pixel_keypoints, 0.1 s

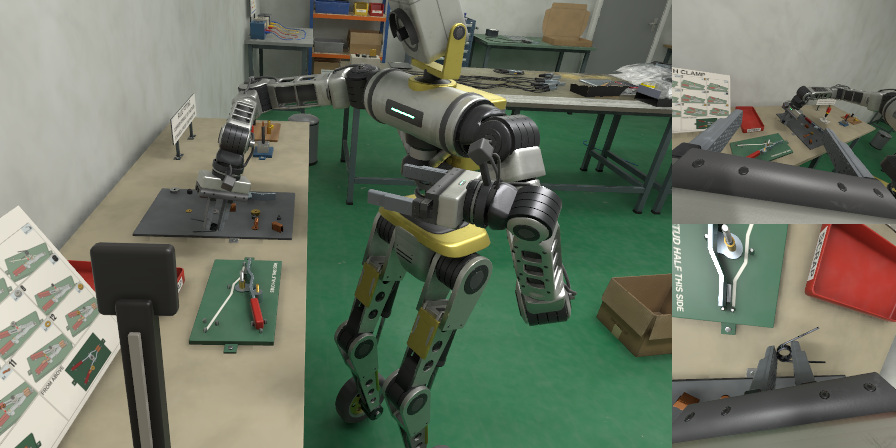R -284 1 1124, -30 90 32, -84 -10 -53, 20. L 91 -63 751, -85 -24 48, 53 -40 74, 110. Base. Camera 648, 6 -87 -48

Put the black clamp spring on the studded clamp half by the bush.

R394441462390513465382515471 L631463500 B500500500
